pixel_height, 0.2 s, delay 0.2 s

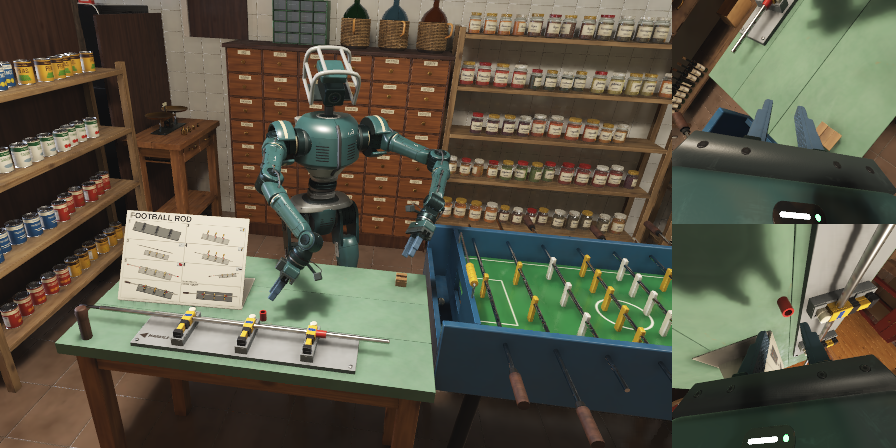R -165 841 1213, -55 80 -22, 5 -23 -97, 44. L 285 769 1379, -45 67 -59, -32 50 80, 32. Base. Camera 927, 2 44 90, 100 -4 0

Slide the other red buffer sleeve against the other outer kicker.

R269299066509452532500 L408252157 B500500500
